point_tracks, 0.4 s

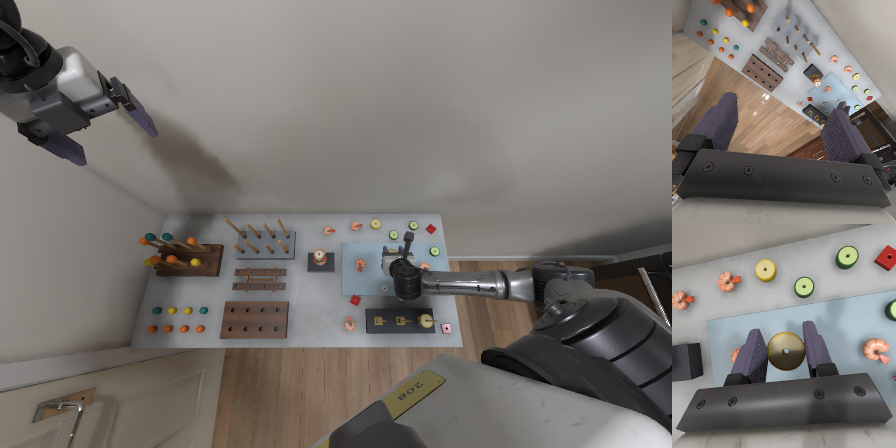R 192 96 823, 0 -35 94, 100 -1 0, 41. L -333 -129 361, 0 36 93, 86 -47 18, 94. Base. Head -30 69. Camera 926, 0 -36 -93
0: (401.0, 270.4, 0.711)
1: (382.8, 251.5, 0.823)
2: (400.8, 251.3, 0.823)
10: (9.2, 54.0, 0.249)
11: (148.9, 120.7, 0.371)
12: (69.4, 151.8, 0.350)
base: (0.000, 0.000, 0.000)
head: (-0.526, 1.200)

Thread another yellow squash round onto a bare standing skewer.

0: (412.1, 300.9, 0.644)
1: (391.1, 275.8, 0.757)
2: (409.9, 275.6, 0.757)
